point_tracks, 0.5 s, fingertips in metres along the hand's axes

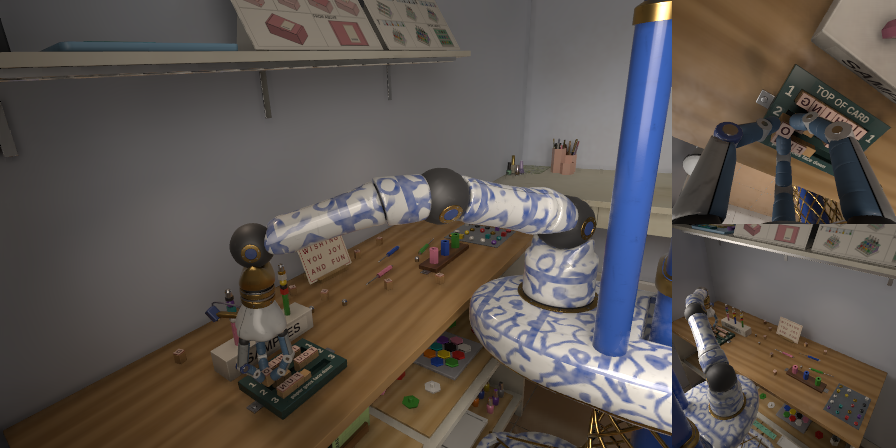R -129 272 752, 3 94 33, 65 -27 71, 15, tips 0 -13 145, 15 8 146, -14 8 146. Base. Camera 546, -9 -94 -32
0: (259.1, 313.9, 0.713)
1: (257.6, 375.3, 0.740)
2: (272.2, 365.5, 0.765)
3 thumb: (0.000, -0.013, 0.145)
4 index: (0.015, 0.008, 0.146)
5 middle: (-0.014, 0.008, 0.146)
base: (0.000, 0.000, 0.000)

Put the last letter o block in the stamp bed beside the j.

0: (260.8, 318.2, 0.719)
1: (263.1, 375.9, 0.754)
2: (271.5, 370.0, 0.768)
3 thumb: (0.000, -0.010, 0.143)
4 index: (0.003, 0.004, 0.140)
5 middle: (-0.001, 0.004, 0.140)
